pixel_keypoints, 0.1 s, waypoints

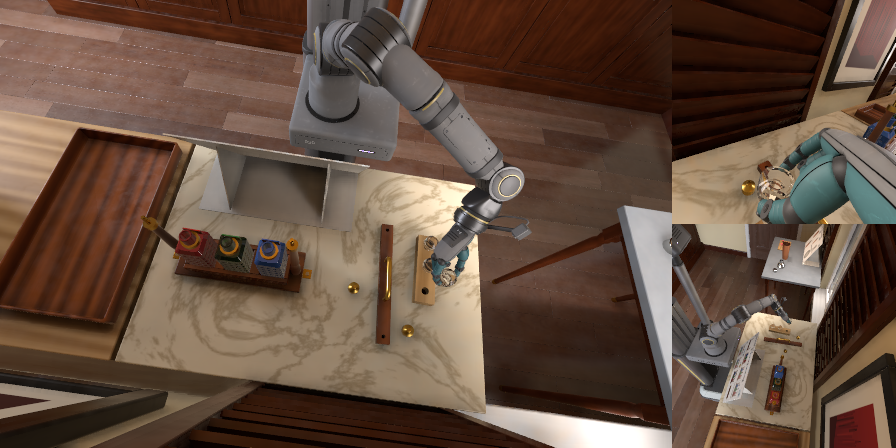R 230 109 652, 14 78 61, -92 34 -22, 19, tips 13 17 104, 13 60 105, 5 38 53. Base. Camera 802, 8 -39 -92

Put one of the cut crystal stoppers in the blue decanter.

R598500382602569397592577400t501516496i501484496m500500500 B501500500
